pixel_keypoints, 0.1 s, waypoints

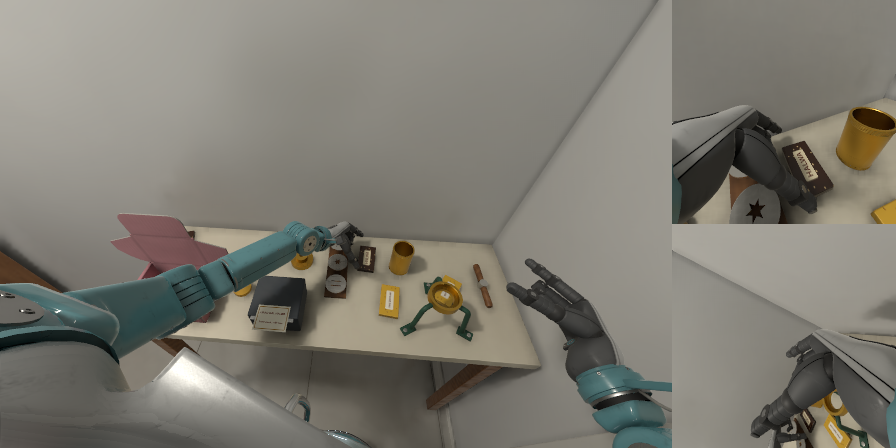R 289 80 407, -61 -66 44, 70 -19 69, 72, tips 15 -12 123, 16 105 124, 6 44 74. L 66 74 788, 62 61 49, -17 72 -68, 72, tips 15 12 123, 16 -106 124, 6 -44 74. Base. Camera 1469, 0 -69 -73

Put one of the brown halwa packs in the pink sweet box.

R769676500680591504692564496t500500500i500500500m500500500 L502508518524561521528528512t500500500i500500500m500500500 B500500500
